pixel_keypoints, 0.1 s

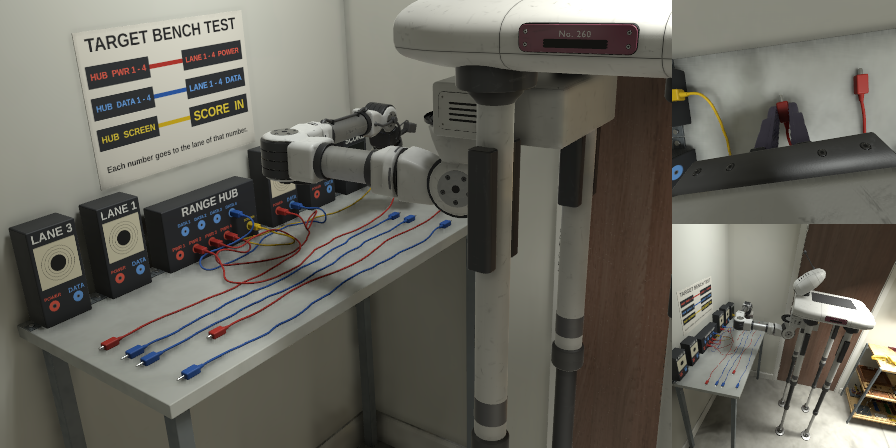R 163 -86 1800, 29 70 66, 84 14 -52, 15. Base. Camera 1450, -7 -93 -35

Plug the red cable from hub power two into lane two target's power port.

R550379494554435493562435499 B500500500
